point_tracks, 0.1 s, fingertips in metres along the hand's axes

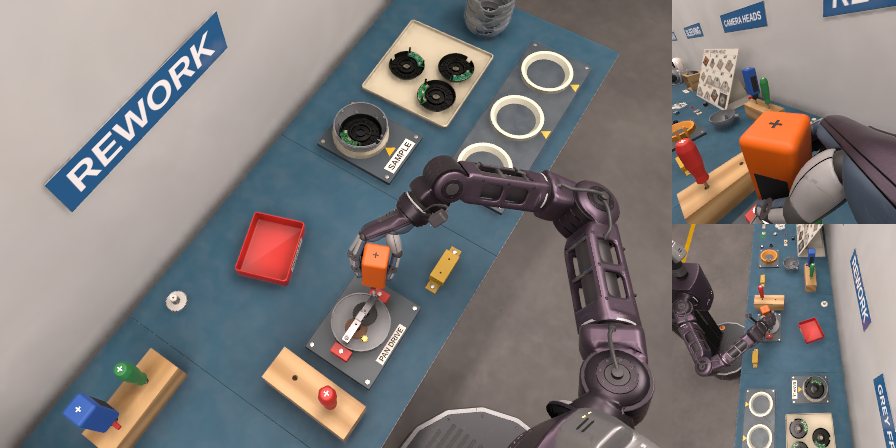R 65 84 1007, -10 95 31, -99 -13 9, 36, tips 14 14 104, 19 63 105, 4 62 105, -10 63 102, -23 60 91. Base. Camera 1177, -4 -42 -91
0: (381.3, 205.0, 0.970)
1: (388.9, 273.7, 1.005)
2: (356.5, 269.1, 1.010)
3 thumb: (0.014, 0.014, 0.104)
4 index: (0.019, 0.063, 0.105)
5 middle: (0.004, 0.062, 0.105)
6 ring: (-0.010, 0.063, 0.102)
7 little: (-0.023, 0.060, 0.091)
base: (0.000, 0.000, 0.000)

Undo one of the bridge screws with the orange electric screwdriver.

0: (381.0, 206.7, 0.975)
1: (384.6, 274.3, 1.011)
2: (360.8, 270.9, 1.014)
3 thumb: (0.009, 0.040, 0.097)
4 index: (0.018, 0.049, 0.102)
5 middle: (0.004, 0.052, 0.102)
6 ring: (-0.010, 0.062, 0.101)
7 little: (-0.023, 0.059, 0.091)
